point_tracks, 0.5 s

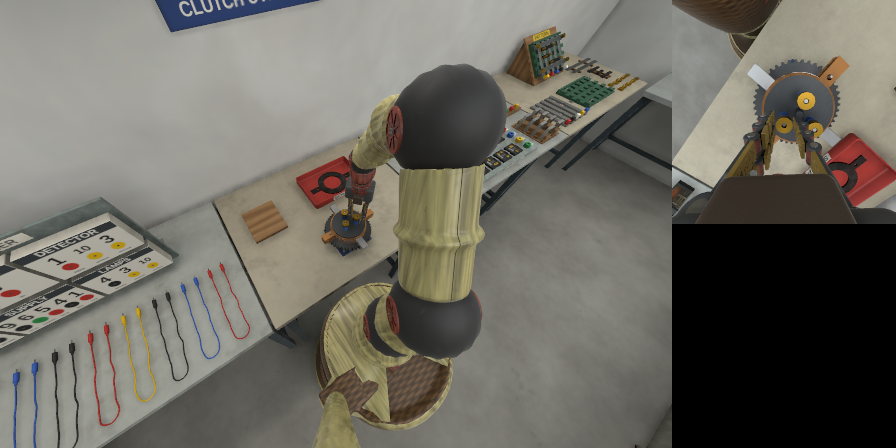R 79 -33 883, 0 53 85, -97 -19 12, 30. Camera 880, 0 -53 -85
0: (358.3, 194.3, 0.782)
1: (362.2, 215.7, 0.880)
2: (349.3, 213.2, 0.886)

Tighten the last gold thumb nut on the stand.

0: (358.3, 194.4, 0.782)
1: (360.0, 216.9, 0.877)
2: (351.2, 212.4, 0.888)
